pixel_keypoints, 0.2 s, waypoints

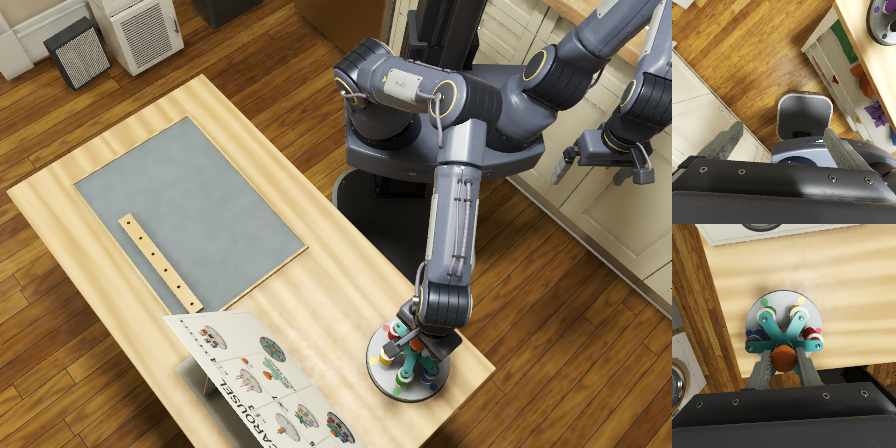R 157 222 1067, -4 44 89, -64 -70 32, 32. L 473 -87 1068, -5 45 89, -100 -1 -5, 110. Base. Camera 1185, 5 -45 -89

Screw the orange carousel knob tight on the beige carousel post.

R594647499579691498582659500 L780374500715429500782431500 B500500501
